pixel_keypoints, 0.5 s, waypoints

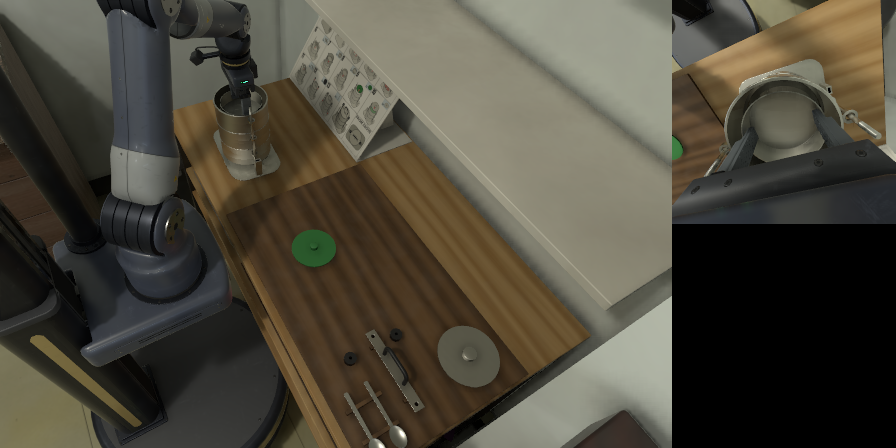R -237 -298 1134, -7 59 81, -43 -75 51, 81. Base. Camera 907, 7 -59 -80

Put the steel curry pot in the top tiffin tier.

R401265510413348507398307511 B500500500
